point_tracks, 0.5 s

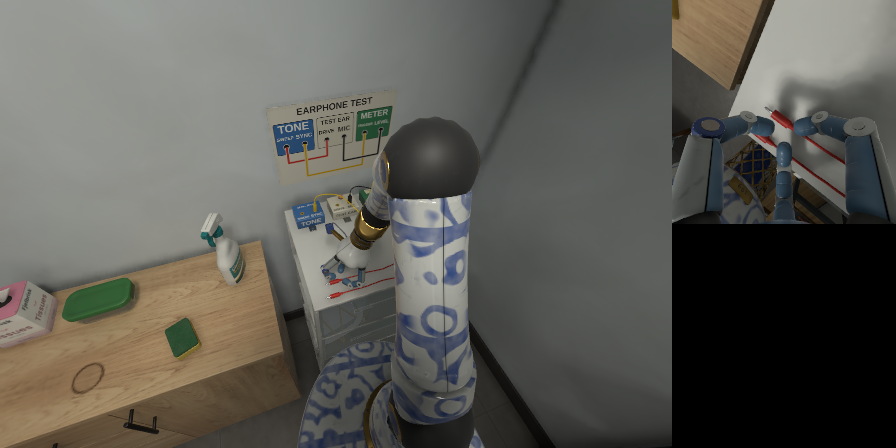R 7 148 766, -35 71 61, 88 2 48, 25, tips 0 -20 132, 18 10 133, -18 10 133. Base. Head -9 48. Camera 692, 0 -67 -74
0: (354.8, 248.2, 0.693)
1: (330.4, 277.0, 0.755)
2: (344.5, 275.9, 0.777)
3: (0.000, -0.020, 0.132)
4: (0.018, 0.010, 0.133)
5: (-0.018, 0.010, 0.133)
base: (0.000, 0.000, 0.000)
head: (-0.156, 0.840)

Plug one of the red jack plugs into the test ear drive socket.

0: (354.2, 253.1, 0.709)
1: (330.5, 280.9, 0.772)
2: (344.3, 279.6, 0.794)
4: (0.017, 0.010, 0.133)
head: (-0.159, 0.839)
